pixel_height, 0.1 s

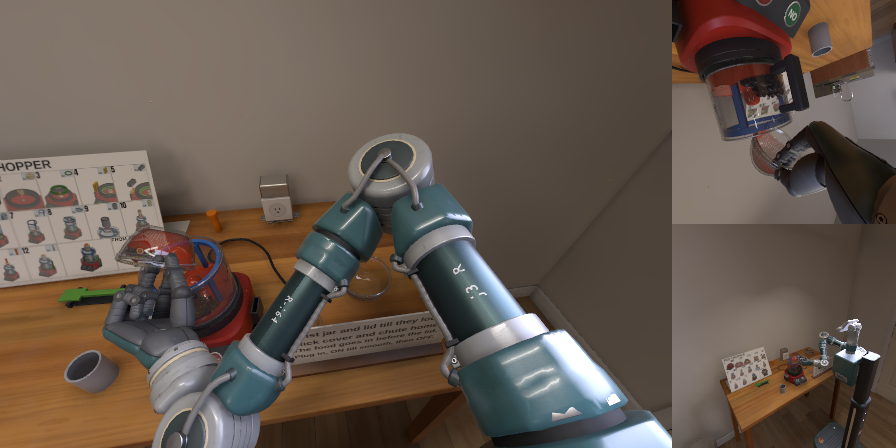R -239 290 237, -18 -43 89, -88 47 5, 0, tips 13 37 124, 24 47 125, 6 53 126, -10 43 55, -22 42 51. Base. Camera 557, 0 67 74, 100 0 0

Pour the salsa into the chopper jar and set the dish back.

R166264267500500500501t510549468i490476486m497473482r500500500l501499501 B500500500
